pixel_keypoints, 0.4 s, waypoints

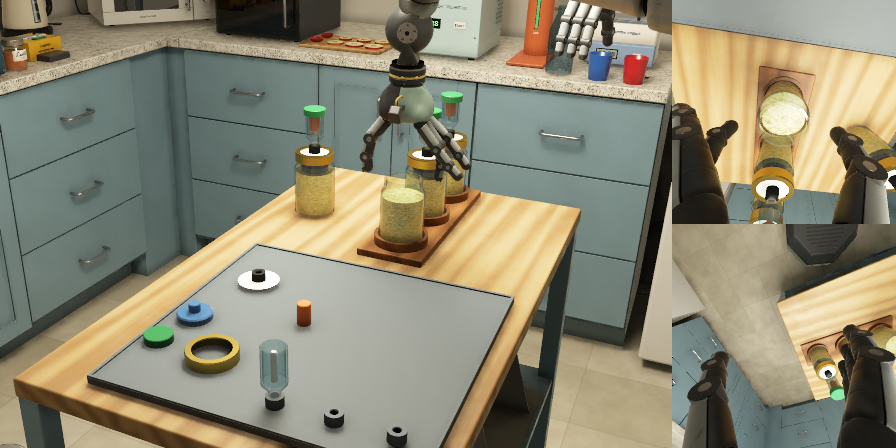R 467 -332 1472, -1 92 40, -67 29 -69, 126, tips 0 -75 145, 23 74 147, 0 74 147, -23 74 147. L 115 -97 1369, -1 91 40, -93 -15 32, 108, tips 0 64 145, 23 -99 133, 0 -61 147, -23 -103 129. Base. Camera 615, 1 -92 -40

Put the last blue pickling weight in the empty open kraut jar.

R761136500769222500733238500 L545302470515401468572413473t500489499i500496496m500518500r500500500 B500500500
